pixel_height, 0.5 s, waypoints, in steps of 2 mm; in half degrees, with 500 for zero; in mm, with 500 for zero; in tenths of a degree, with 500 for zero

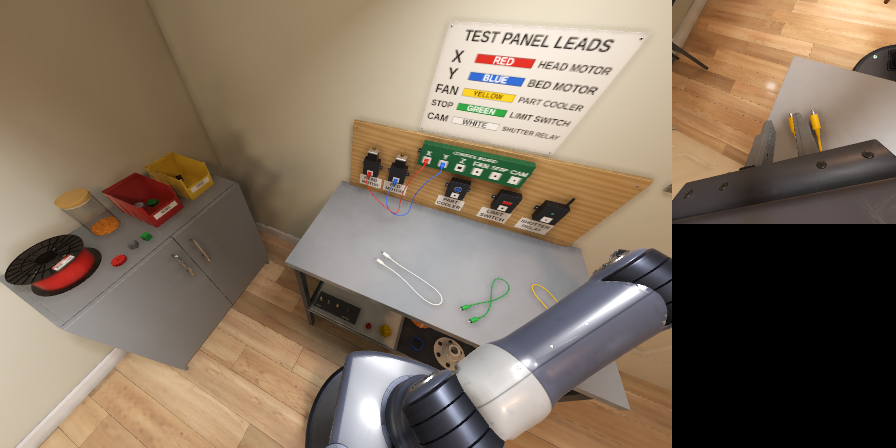R 761 668 164, 11 82 -56, -98 0 -19, 26. Base. Camera 1537, 0 75 66, 100 0 0

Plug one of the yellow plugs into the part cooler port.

R596346408500501500500 B500500500
